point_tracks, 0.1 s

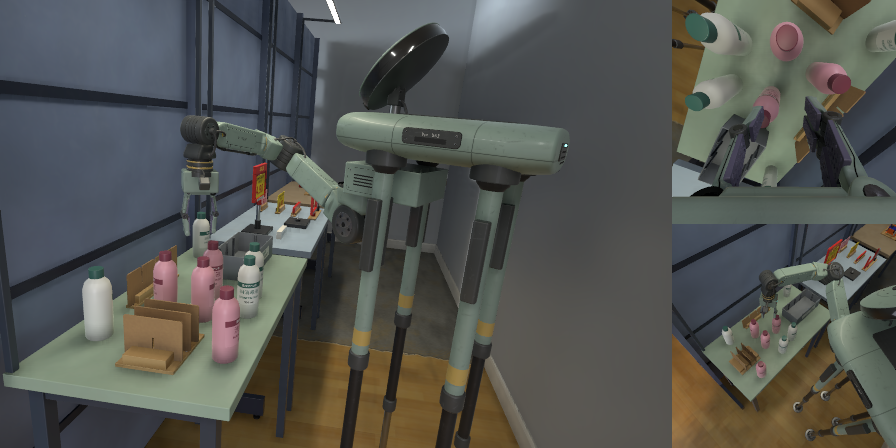R -354 7 1038, -9 96 25, -90 4 -44, 51. Base. Camera 517, 9 -96 -25
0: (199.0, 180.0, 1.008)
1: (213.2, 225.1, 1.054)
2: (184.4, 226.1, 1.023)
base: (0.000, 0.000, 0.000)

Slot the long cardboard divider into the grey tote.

0: (185.6, 181.5, 1.024)
1: (193.1, 226.6, 1.059)
2: (177.6, 226.3, 1.048)
